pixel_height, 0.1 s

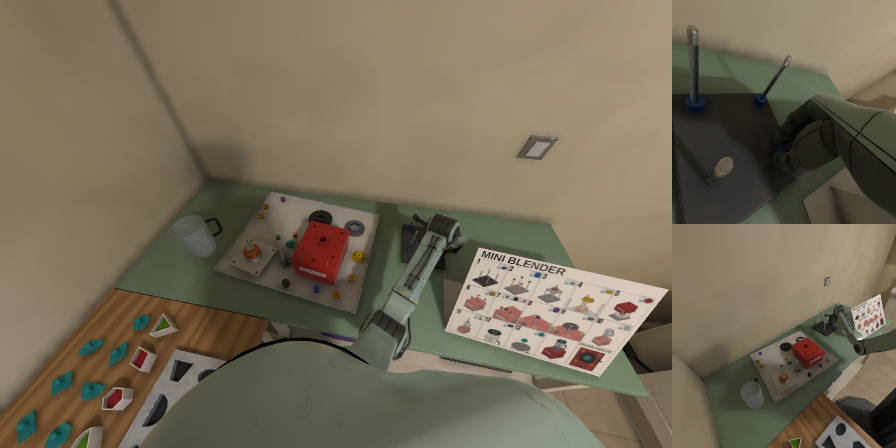R 400 732 489, -3 100 -1, 87 3 49, 13, tips 19 40 148, 31 71 149, 7 72 149, -13 51 67. Base. Head -29 49. Camera 773, 0 76 65, 100 0 0

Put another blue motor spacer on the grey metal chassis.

R438250041500500500501t500499500i500501500m500501500r500499501 B500500500
